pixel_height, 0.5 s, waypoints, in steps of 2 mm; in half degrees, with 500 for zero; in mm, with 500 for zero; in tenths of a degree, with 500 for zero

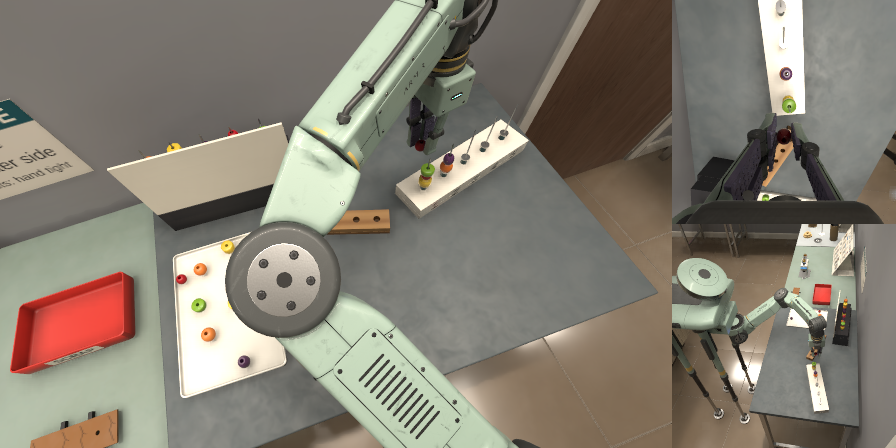R 111 447 400, 0 100 -1, 47 0 -88, 18. Base. Camera 1486, -8 88 48, 100 10 0

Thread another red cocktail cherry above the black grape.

R462122520501490499497 B500500500
